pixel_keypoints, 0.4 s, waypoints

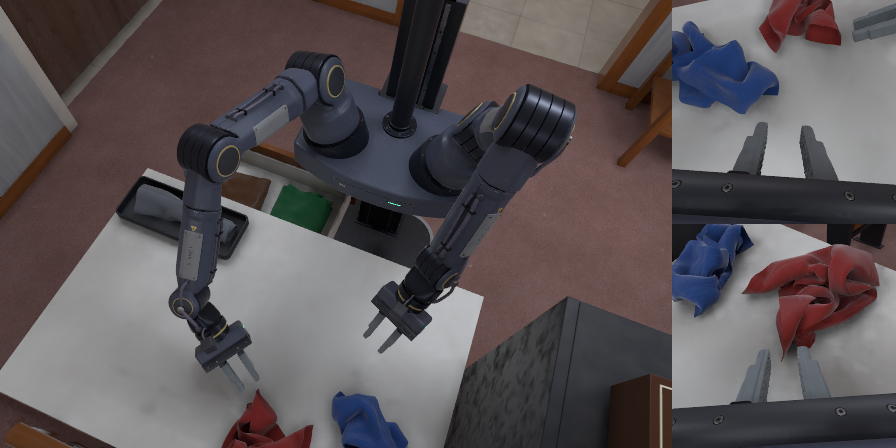R -194 341 1046, 48 84 25, -83 53 -17, 26. L 85 242 999, -48 73 48, -69 -66 31, 32. Base. Camera 1940, 5 -47 -88

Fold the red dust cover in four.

R388681507 L571615500
